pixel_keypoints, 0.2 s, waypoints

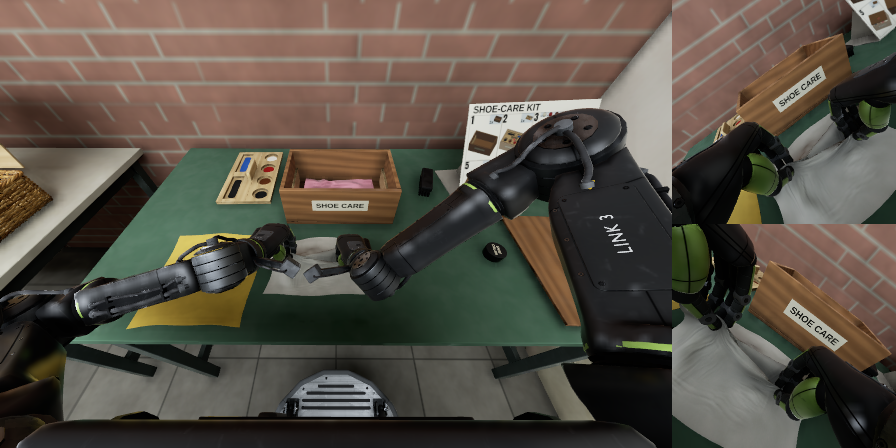R 15 101 588, -12 53 84, -11 -85 52, 0, tips 16 41 123, 21 56 125, 4 56 125, -13 52 121, -27 55 109. L -115 74 554, 15 50 85, -16 86 -48, 0, tips 16 -41 123, 21 -55 125, 4 -54 125, -12 -50 121, -27 -52 109. Base. Head 0 49. Camera 528, 0 -66 -75

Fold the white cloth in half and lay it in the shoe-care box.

R512521491505561488504546496t500502499i500498499m500500500r500500500l500500500 L434509500452548501454537501t501488496i499507497m500502499r500500500l500500500 B501500500
